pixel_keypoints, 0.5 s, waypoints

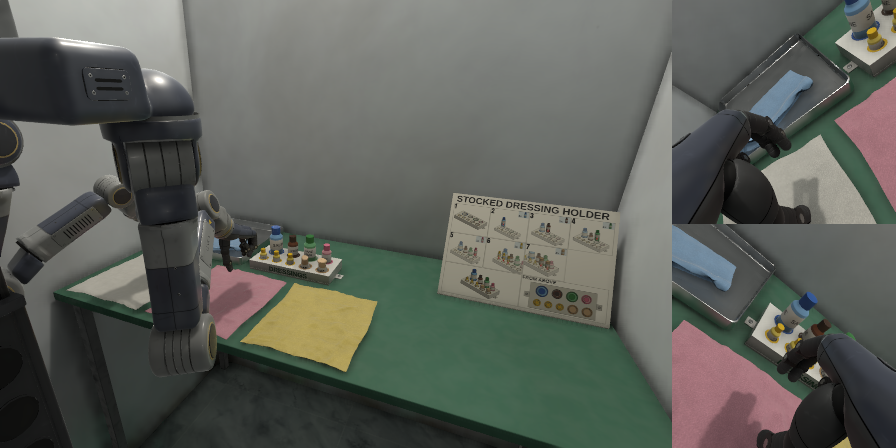R -267 97 951, 1 89 46, 36 -44 82, 60, tips 15 9 124, 24 84 125, 6 84 125, -10 40 66, -21 39 59. L -475 64 1011, 0 90 44, -36 41 -84, 60, tips 15 -10 124, 24 -84 125, 6 -85 125, -10 -40 66, -21 -39 59. Base. Camera 541, 3 -93 -36

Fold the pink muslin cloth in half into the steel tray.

R417517439412591431428571431t500500500i500500500m500500500r500501500l500500500 L346495453343563450361546447t500499500i500500500m500500500r500500500l500500500 B500500500
